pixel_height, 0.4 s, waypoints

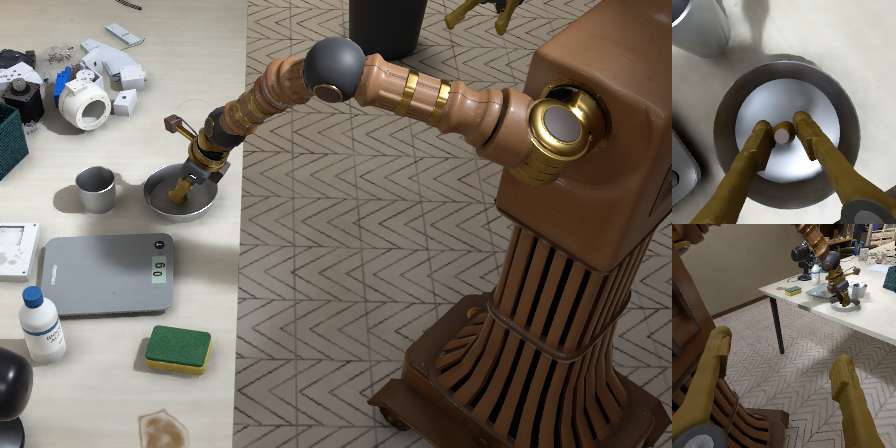R 329 1054 1488, -57 21 -80, -71 36 60, 100. L -208 1261 1219, -43 89 15, 34 0 94, 21. Camera 1289, 4 74 67, 100 -6 0

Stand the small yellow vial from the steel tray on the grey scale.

R474023235500500500500 L179176063500499500492
